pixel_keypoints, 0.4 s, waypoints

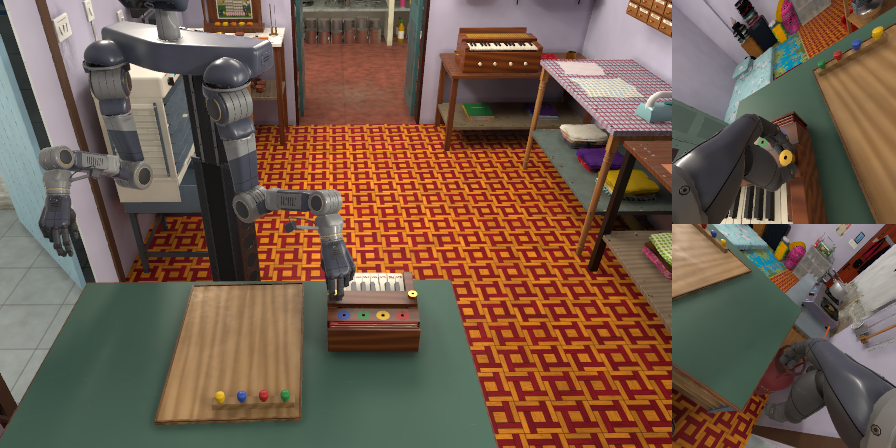R -736 54 1504, 0 83 56, 11 56 -82, 64, tips 15 7 125, 24 86 125, 6 86 125, -10 40 66, -22 39 59. L -10 178 1422, -1 82 57, -30 -54 78, 19, tips 16 -29 124, 23 -63 125, 6 -64 125, -10 -41 57, -21 -40 52. Base. Camera 1890, 0 -83 -56

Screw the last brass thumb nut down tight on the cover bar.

R224473500241514503232543498t500500500i500500500m500500500r500501499l500500500 L497546500498595496494604504t500489497i499506499m500505498r500500500l500500500 B500500500
